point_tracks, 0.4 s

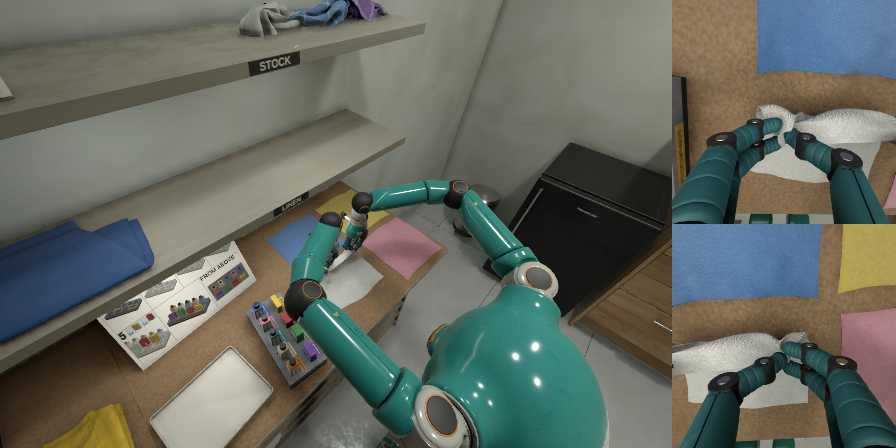R 63 89 1146, -10 67 74, 72 -46 52, 0, tips 0 -5 142, 12 7 145, -12 6 144. L -38 155 1070, -9 67 74, 72 -47 51, 0, tips 0 8 143, 12 -10 145, -12 -9 144. Base. Camera 949, 5 -71 -70
0: (356.2, 225.4, 1.058)
1: (349.6, 247.6, 1.141)
2: (353.2, 245.0, 1.151)
3: (0.000, -0.005, 0.142)
4: (0.012, 0.007, 0.145)
5: (-0.012, 0.006, 0.144)
10: (326.8, 245.9, 0.981)
11: (326.4, 265.0, 1.075)
12: (322.2, 268.0, 1.065)
13: (0.000, 0.008, 0.143)
14: (0.012, -0.010, 0.145)
15: (-0.012, -0.009, 0.144)
base: (0.000, 0.000, 0.000)

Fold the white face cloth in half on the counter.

0: (362.2, 230.8, 1.042)
1: (356.1, 253.7, 1.123)
2: (359.8, 251.1, 1.133)
3: (0.000, 0.012, 0.132)
4: (0.012, -0.009, 0.137)
5: (-0.012, -0.008, 0.138)
10: (332.7, 251.6, 0.967)
11: (332.6, 271.4, 1.059)
12: (328.4, 274.4, 1.049)
13: (0.000, -0.006, 0.136)
14: (0.012, 0.002, 0.139)
15: (-0.012, 0.002, 0.139)
